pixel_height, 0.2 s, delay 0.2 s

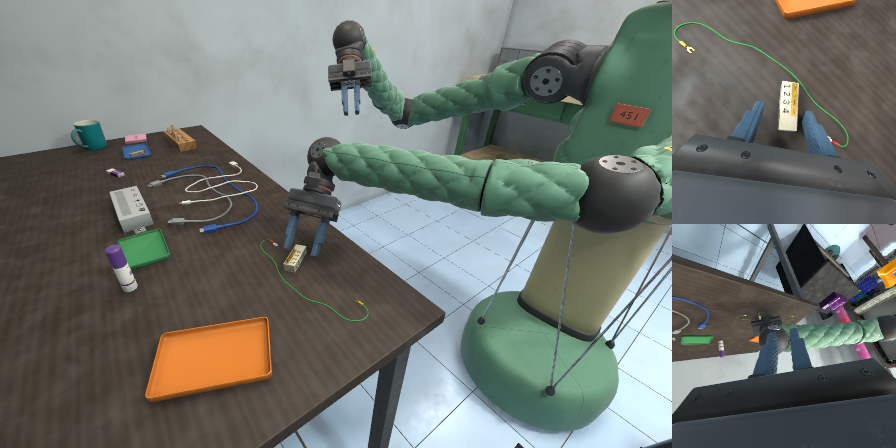R 43 210 859, 3 71 -70, 99 -13 -8, 18. L -68 427 558, -25 74 -62, -93 0 37, 55. Camera 454, 1 55 84, 100 -1 0

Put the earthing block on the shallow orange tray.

R351108244500500500500 L300249020500500500500
